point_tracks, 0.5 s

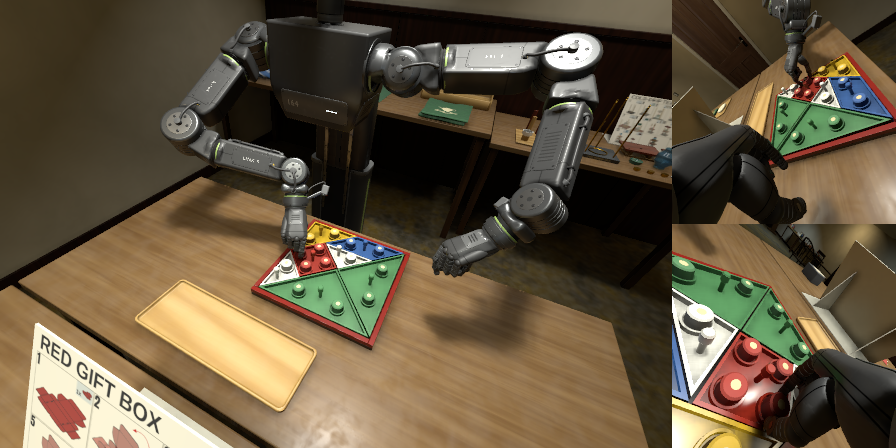R -93 69 788, -7 77 63, 8 63 -77, 14, tips 12 21 104, 13 57 105, 6 38 53, -9 36 47, -18 35 43. L 235 98 624, -7 77 63, 100 4 6, 22, tips 12 -16 104, 13 -63 105, 5 -37 62, -9 -34 55, -18 -33 50. Base. Camera 594, 7 -77 -63
0: (299.2, 213.0, 0.712)
1: (299.6, 244.7, 0.801)
2: (299.5, 253.8, 0.775)
3: (0.012, 0.021, 0.104)
4: (0.013, 0.057, 0.105)
5: (0.006, 0.038, 0.053)
6: (-0.009, 0.036, 0.047)
7: (-0.018, 0.035, 0.043)
10: (468.0, 225.8, 0.548)
11: (457.5, 270.4, 0.625)
12: (438.0, 269.7, 0.622)
13: (0.012, -0.016, 0.104)
14: (0.013, -0.063, 0.105)
15: (0.005, -0.037, 0.062)
16: (-0.009, -0.034, 0.055)
17: (-0.018, -0.033, 0.050)
base: (0.000, 0.000, 0.000)

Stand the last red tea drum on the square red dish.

0: (291.9, 195.5, 0.693)
1: (292.5, 228.9, 0.785)
2: (293.5, 239.8, 0.753)
3: (0.012, 0.015, 0.104)
4: (0.012, 0.063, 0.105)
5: (0.006, 0.037, 0.058)
6: (-0.009, 0.033, 0.049)
7: (-0.017, 0.033, 0.045)
10: (467.9, 225.8, 0.548)
11: (457.5, 270.4, 0.625)
12: (438.1, 269.7, 0.622)
14: (0.012, -0.063, 0.105)
17: (-0.018, -0.033, 0.049)
